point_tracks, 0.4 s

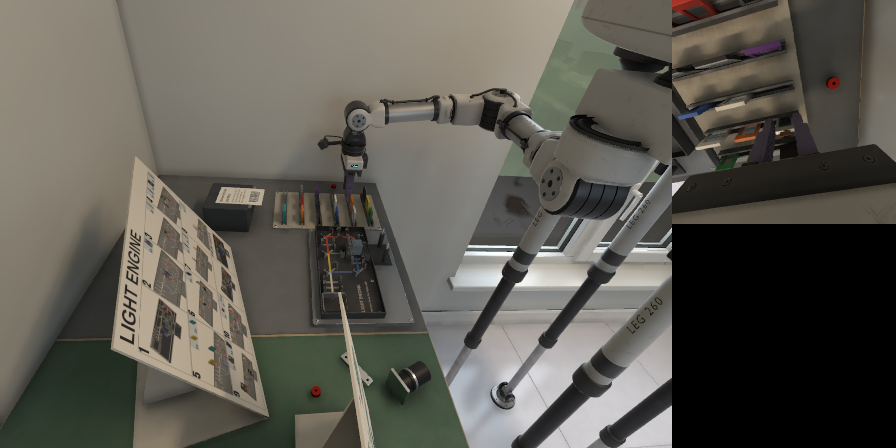R 35 -107 1047, -10 79 60, -9 -61 79, 26. Base. Camera 1389, 10 -79 -60
0: (351.5, 151.1, 0.975)
1: (347.4, 191.7, 1.029)
2: (345.6, 183.6, 1.065)
base: (0.000, 0.000, 0.000)

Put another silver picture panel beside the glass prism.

0: (351.8, 149.1, 0.971)
1: (347.1, 187.7, 1.036)
2: (346.3, 184.2, 1.051)
